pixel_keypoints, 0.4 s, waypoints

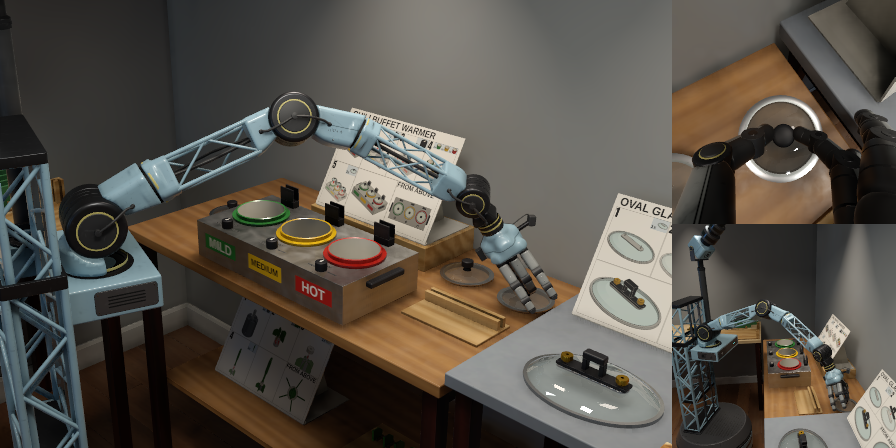R 471 146 2256, 53 76 37, 15 34 -93, 23, tips 0 -25 175, 30 100 174, 0 21 177, -30 101 174. Base. Camera 1066, 0 -92 -39

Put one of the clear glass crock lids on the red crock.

R666527498686578496690586502t500529486i500495502m500456475r500498501 B501500500
